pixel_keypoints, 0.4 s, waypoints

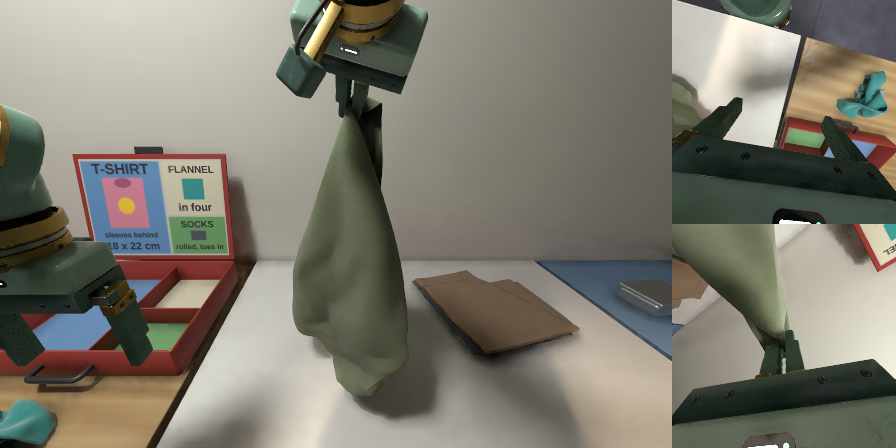R 20 -154 316, 0 18 98, -94 -33 6, 6. L -269 134 253, 0 91 41, -100 0 0, 110. Base. Head 0 24. Camera 488, 0 -91 -41

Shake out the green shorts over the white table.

R522183497525331498502321499 L186542498 B500500500
